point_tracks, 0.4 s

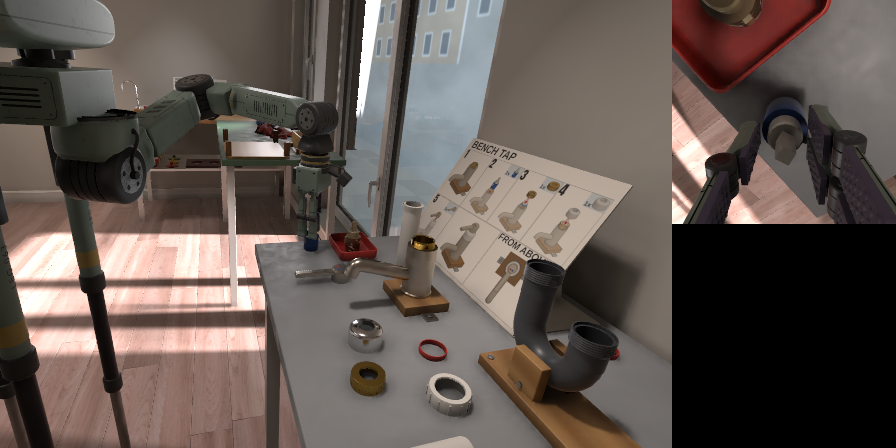R -56 7 920, -7 93 36, -35 32 -88, 35. Base. Camera 402, 7 -93 -37
0: (313.3, 175.6, 0.876)
1: (315.5, 222.1, 0.944)
2: (305.9, 229.7, 0.896)
base: (0.000, 0.000, 0.000)

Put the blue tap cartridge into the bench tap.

0: (313.3, 175.6, 0.876)
1: (312.6, 224.4, 0.929)
2: (309.0, 227.3, 0.911)
